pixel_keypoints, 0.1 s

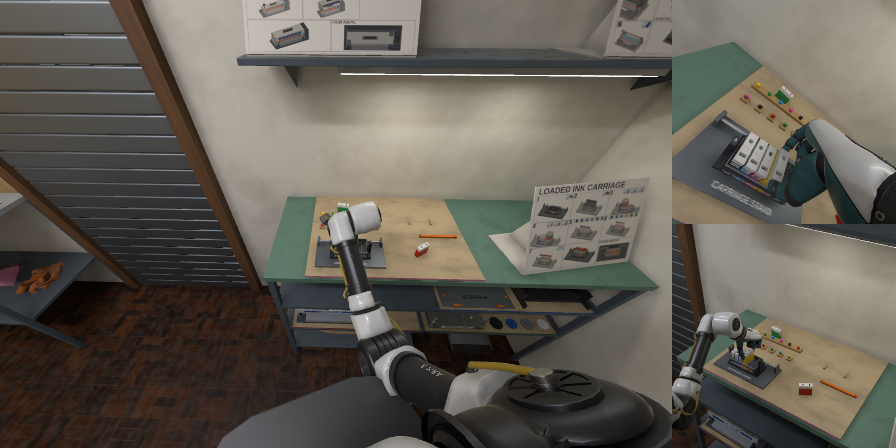R 62 51 772, 0 72 70, 4 -70 72, 27, tips 15 17 124, 15 74 125, 6 45 63, -10 43 56, -22 42 51. Base. Camera 665, 0 -72 -69

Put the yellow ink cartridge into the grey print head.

R519481501517526508517515494t502516498i501484497m500500500r500500500l500500500
